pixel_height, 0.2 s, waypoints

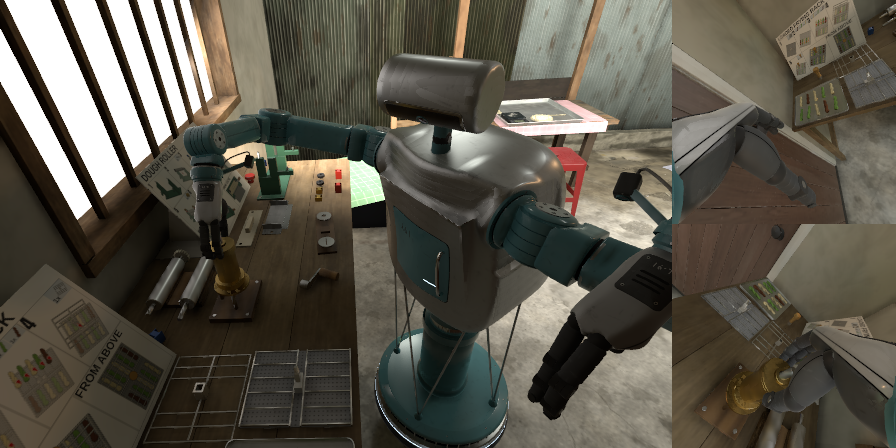R -279 461 624, -2 100 0, 2 0 -100, 53, tips 15 13 124, 21 81 126, 5 80 125. L 228 336 216, 0 100 0, 88 0 47, 96, tips 15 12 123, 21 -106 124, 4 -106 125. Base. Camera 642, -3 56 83, 100 6 0

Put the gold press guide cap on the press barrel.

R220244180500579500485t504517498i498489498m501494499 L582368306 B501501500
